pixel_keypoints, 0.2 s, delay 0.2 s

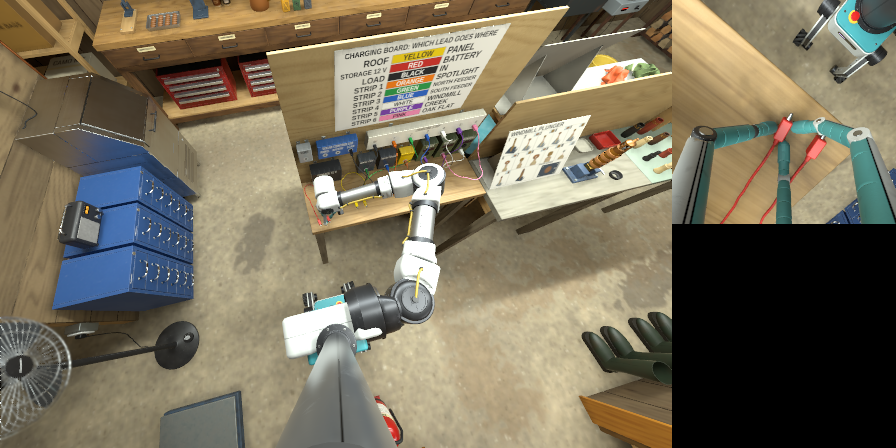R -44 -29 1129, 1 37 93, -92 38 -15, 19, tips 0 -16 199, 14 8 199, -14 8 199. Base. Camera 1048, 0 -37 -93

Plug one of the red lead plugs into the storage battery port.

R489474500492489499489491501t500506498i493496498m507496498 B500500500
